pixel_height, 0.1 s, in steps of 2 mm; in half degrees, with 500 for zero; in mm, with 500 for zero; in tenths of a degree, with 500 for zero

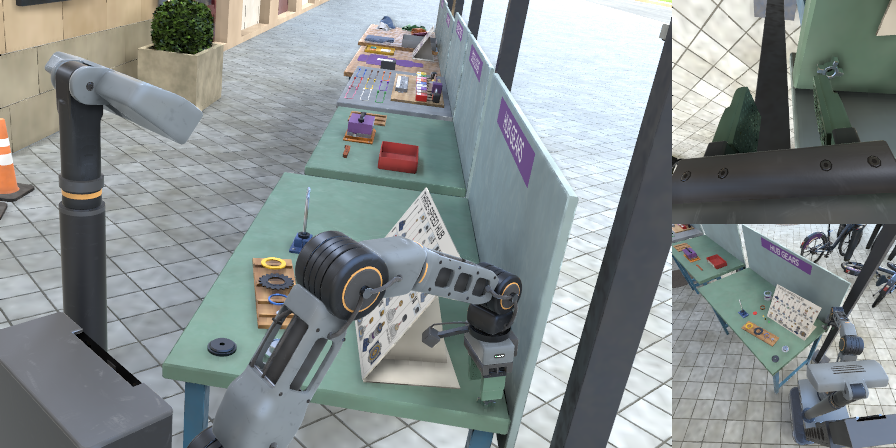R 340 680 1017, 13 99 2, -17 1 99, 50. Base. Camera 1617, 4 37 93, 99 -11 0

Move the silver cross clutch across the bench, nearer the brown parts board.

R483384461500516500500
